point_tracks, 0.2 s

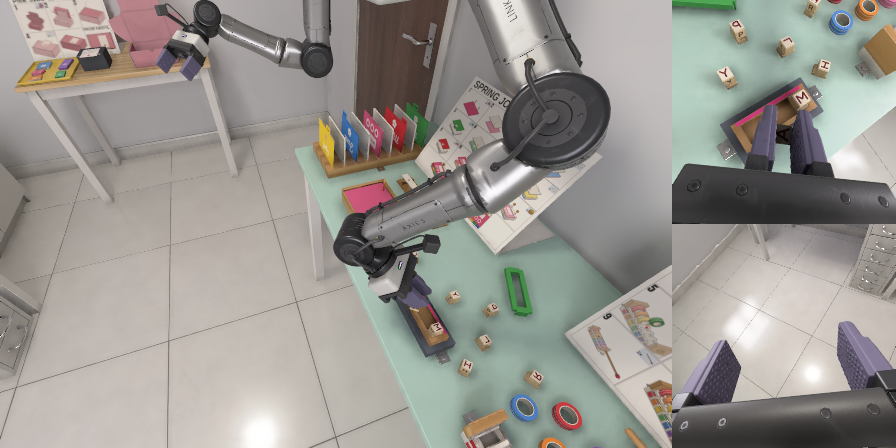R -447 -431 891, -46 88 -13, -84 -39 39, 94. L 160 140 622, 71 65 28, -37 68 -63, 17. Base. Camera 1431, -1 -68 -73
0: (196.6, 33.4, 0.907)
1: (187.6, 72.1, 0.869)
2: (161.3, 64.0, 0.914)
10: (376.2, 256.7, 0.588)
11: (415.8, 303.1, 0.610)
12: (419.7, 287.5, 0.633)
base: (0.000, 0.000, 0.000)

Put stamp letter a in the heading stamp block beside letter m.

0: (196.6, 33.4, 0.907)
1: (187.5, 72.1, 0.869)
2: (161.2, 63.9, 0.913)
10: (383.4, 252.4, 0.593)
11: (420.3, 300.8, 0.611)
12: (424.0, 292.9, 0.623)
